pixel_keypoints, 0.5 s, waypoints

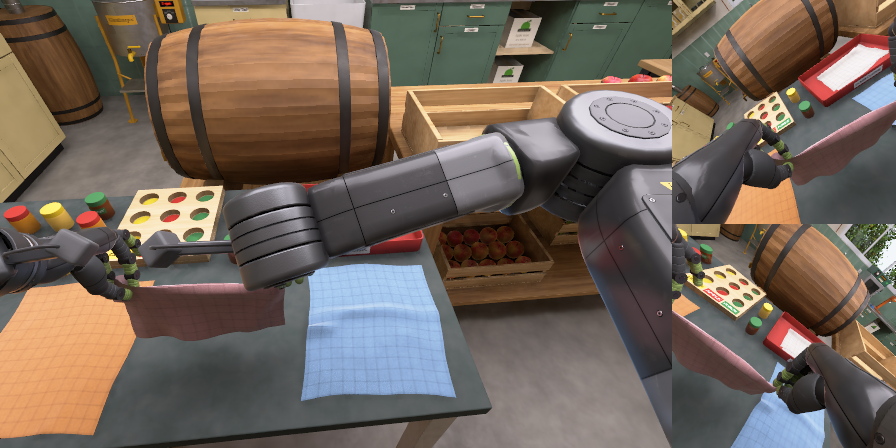R -80 79 471, -3 72 69, -11 -69 71, 0, tips 14 44 122, 23 51 126, 5 46 125, -13 47 122, -28 49 109. L -291 90 458, 11 71 70, 6 69 -72, 31, tips 15 -41 124, 20 -55 124, 4 -120 123, -13 -52 120, -28 -83 109. Base. Head -3 42. Camera 573, 0 -72 -70

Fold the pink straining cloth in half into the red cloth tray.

R448483505455583507454566507t505523487i496481491m500493496r500500500l500501500 L249496509298603520308572496t502492498i500509496m500500501r500500500l500500500 B500500500
